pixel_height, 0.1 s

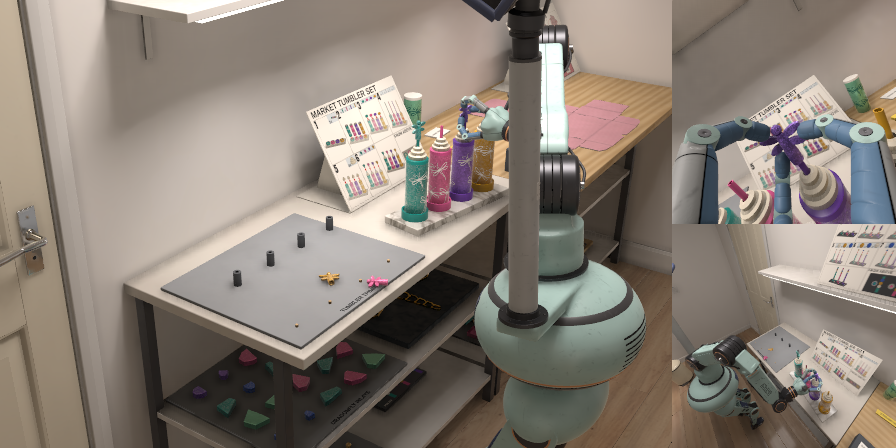R 339 784 2280, -68 -8 72, 28 89 37, 33, tips 0 -25 133, 24 11 133, -21 10 133. Base. Camera 1057, 0 44 90, 100 0 0

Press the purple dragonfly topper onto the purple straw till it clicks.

R463110273500500500525t500490502i511509504m488509503
